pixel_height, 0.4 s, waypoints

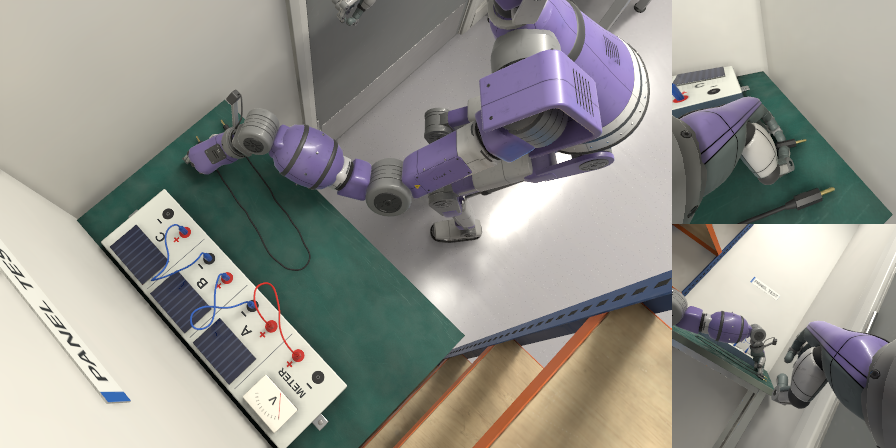R 7 1031 778, -56 57 -60, -39 -82 -42, 11, tips 18 29 106, 18 66 108, 6 44 74, -10 40 66. L -308 1127 518, -29 86 42, 83 0 56, 1, tips 18 -34 106, 19 -56 107, 7 -45 63, -10 -42 57. Base. Camera 1123, -1 96 29, 100 1 0

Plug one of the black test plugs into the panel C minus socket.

R342023092500500500501t500500500i500500500m500500500r500500500 L203149000500500500499t500494498i501506497m500500501r500500500 B500500500
